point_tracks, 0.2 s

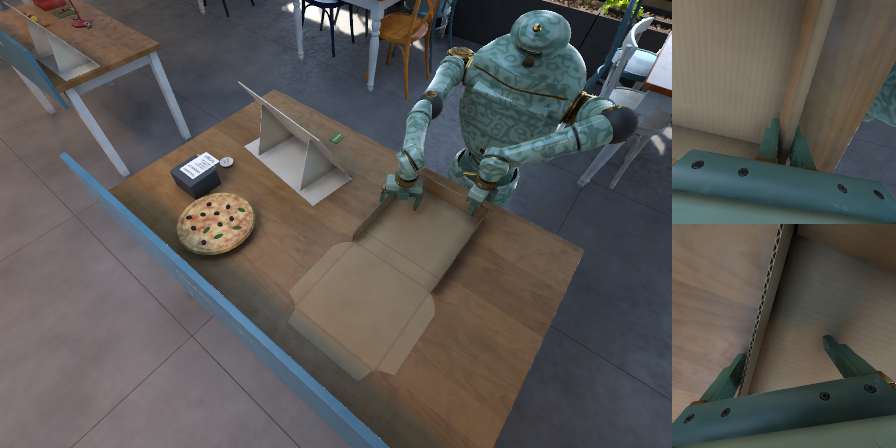R 214 -66 1181, -3 57 82, 99 12 -5, 104. L 457 -47 1163, -4 64 77, 63 -59 51, 15. Base. Camera 924, 0 -60 -80
0: (404.1, 180.0, 1.083)
1: (379.4, 201.5, 1.185)
2: (415.6, 205.9, 1.178)
10: (483.7, 183.1, 1.070)
11: (472.8, 206.0, 1.171)
12: (468.4, 211.9, 1.154)
base: (0.000, 0.000, 0.000)

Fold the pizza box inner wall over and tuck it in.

0: (403.9, 181.6, 1.088)
1: (378.6, 202.2, 1.189)
2: (414.4, 207.3, 1.184)
10: (483.0, 184.2, 1.072)
11: (471.6, 207.8, 1.171)
12: (469.0, 211.3, 1.160)
